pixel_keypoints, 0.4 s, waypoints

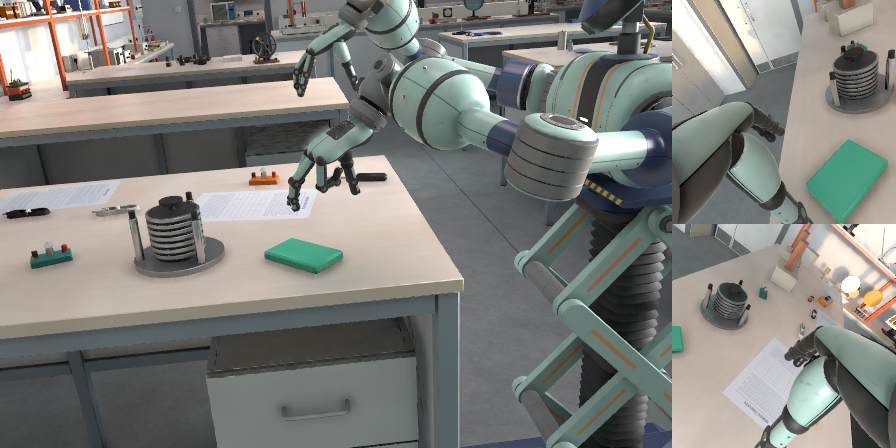R -16 -285 1309, 7 93 36, -99 10 -6, 96, tips 15 -12 123, 21 106 124, 4 106 125, -13 107 122. L -18 -49 1047, -6 87 49, 87 -20 46, 96, tips 15 12 123, 23 -106 124, 6 -106 125, -10 -40 66. Camera 468, -7 -93 -36

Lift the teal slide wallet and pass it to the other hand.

R487209500519294500464300500 L494435550500505565459538541t500500500i500500500m500500500r500500500
